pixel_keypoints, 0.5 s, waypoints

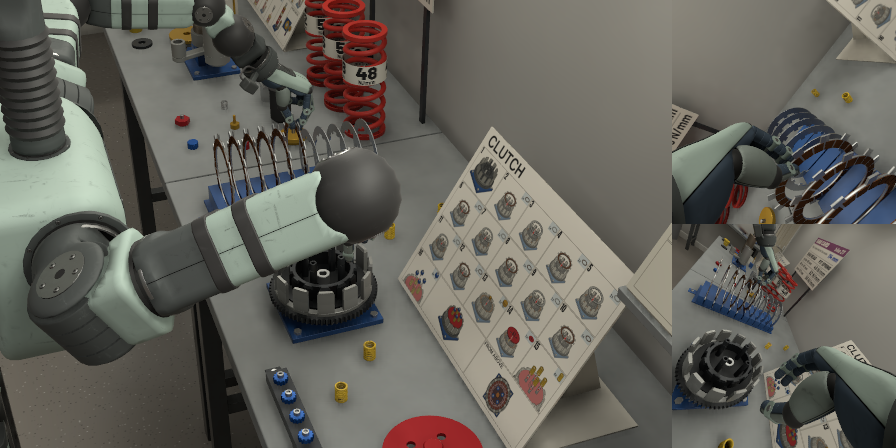R 27 30 1469, -7 71 70, 35 -64 69, 30, tips 13 18 104, 20 60 105, 5 61 105, -8 34 56. L -72 -178 1813, 1 82 57, -95 19 -25, 0, tips 12 -36 104, 19 -45 105, 6 -45 105, -9 -35 49. Base. Camera 1054, -1 -82 -57

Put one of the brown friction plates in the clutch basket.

R525437500t500500500i500500500m500500500r500501500 L461219462458318464469315464t505467479i497518491m497515491r500499498 B500500500
